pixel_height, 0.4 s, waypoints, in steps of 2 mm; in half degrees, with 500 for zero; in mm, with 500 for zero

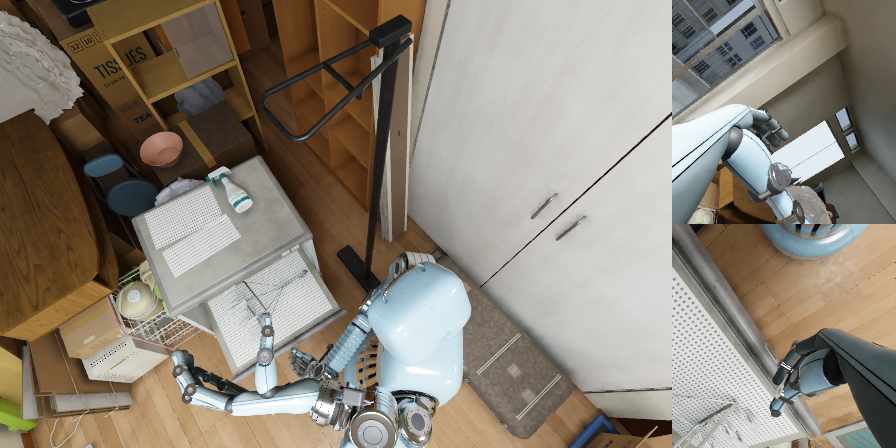R -226 1486 181, -81 9 58, 2 99 -12, 24, tips 16 69 126, 25 109 128, 6 109 127, -12 110 122, -27 113 106. L -189 547 83, -39 -9 91, 92 -2 39, 108, tips 16 -23 126, 25 -155 127, 6 -155 127, -11 -156 122, -28 -156 103. Camera 2193, -4 89 45, 100 4 0

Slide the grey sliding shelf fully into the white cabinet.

R296353320500500500499t500501500i500500500m500499500r500500500l500500500 L235347790500500500500
